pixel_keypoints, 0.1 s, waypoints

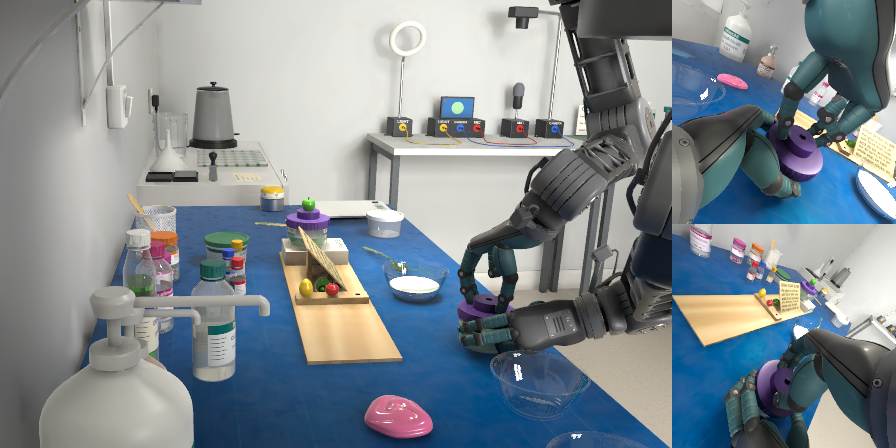R 224 113 1025, -4 96 26, -55 -24 80, 36, tips 11 23 124, 25 70 124, 8 76 125, -10 43 55. L 226 157 1040, -57 25 78, 78 -12 61, 70, tips 13 -4 124, 25 -89 125, 8 -90 125, -10 -43 56. Base. Camera 433, 3 -97 -25

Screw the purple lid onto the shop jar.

R658497500659619506640606495t518533488i496485496m497482494r500500500 L714636501664646496631662504t505458492i497520499m498518497r500500500 B500500500
